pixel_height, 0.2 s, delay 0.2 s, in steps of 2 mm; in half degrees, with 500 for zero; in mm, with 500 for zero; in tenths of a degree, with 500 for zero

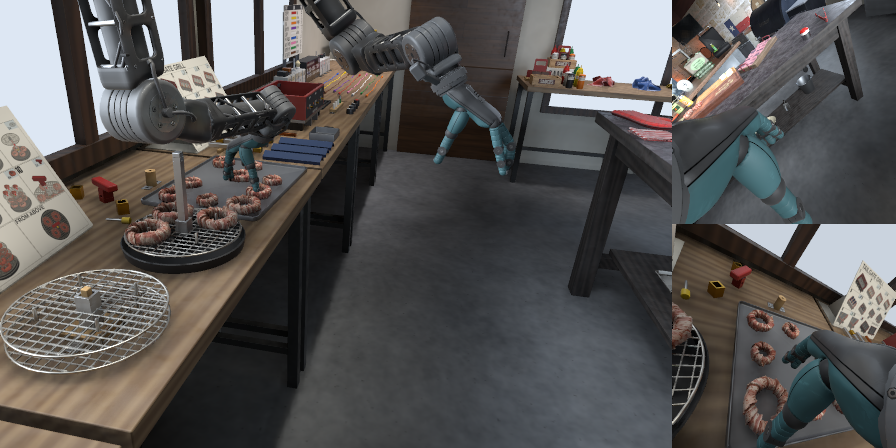R -211 424 1160, -1 100 1, -72 -1 69, 96, tips 15 -9 124, 24 102 126, 6 103 125, -10 40 66. L 259 267 878, 0 100 0, -93 0 37, 96, tips 15 12 123, 21 -106 124, 4 -106 125, -13 -107 122. Base. Camera 1368, 2 42 91, 100 -5 0

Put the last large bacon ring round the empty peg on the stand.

R250184463500523499500t500501500i500501500m500500500r500500500 L470162551 B500500500
